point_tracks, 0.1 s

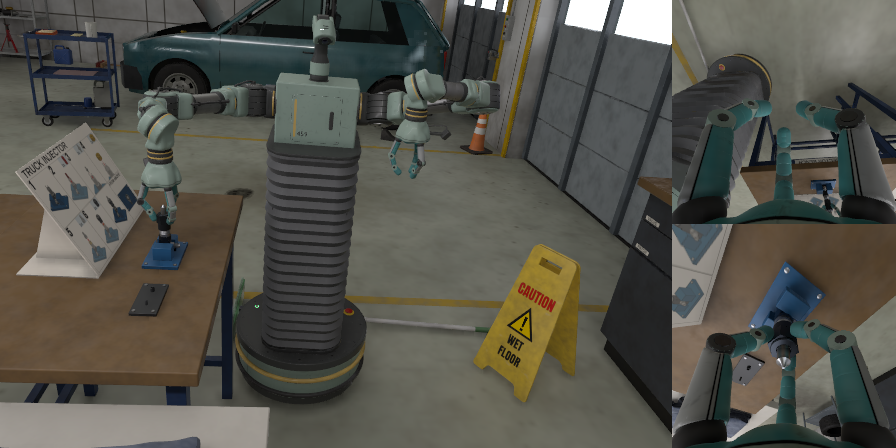R -441 -20 1362, -9 90 42, 99 2 16, 29, tips 0 -22 146, 21 5 146, -17 18 147. L 205 -151 1516, -8 90 42, 46 41 -79, 33, tips 0 24 146, 21 -12 147, -22 -13 147. Base. Camera 711, 8 -90 -42
0: (160.2, 170.9, 1.311)
1: (152.7, 214.9, 1.358)
2: (172.6, 215.3, 1.366)
3: (0.000, -0.022, 0.146)
4: (0.021, 0.005, 0.146)
5: (-0.017, 0.018, 0.147)
10: (413.0, 128.8, 1.465)
11: (412.4, 173.1, 1.495)
12: (401.8, 166.8, 1.537)
13: (0.000, 0.024, 0.146)
14: (0.021, -0.012, 0.147)
15: (-0.022, -0.013, 0.147)
base: (0.000, 0.000, 0.000)

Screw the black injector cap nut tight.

0: (159.8, 170.8, 1.310)
1: (157.3, 213.4, 1.367)
2: (167.5, 216.6, 1.355)
3: (0.000, -0.008, 0.140)
4: (0.000, 0.006, 0.138)
5: (-0.006, -0.003, 0.138)
10: (413.0, 128.9, 1.465)
11: (412.5, 173.2, 1.495)
12: (401.8, 166.9, 1.537)
14: (0.021, -0.013, 0.147)
15: (-0.022, -0.013, 0.146)
